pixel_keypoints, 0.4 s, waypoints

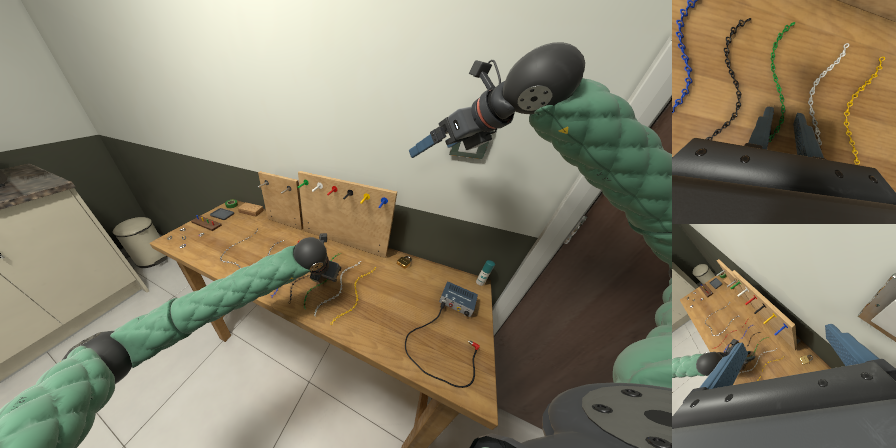R 228 -181 523, -35 14 93, 87 -32 37, 110. L -26 179 772, 20 48 85, 90 25 -35, 30. Camera 607, 0 -82 -57

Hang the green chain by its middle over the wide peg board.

R645338500 L482560502
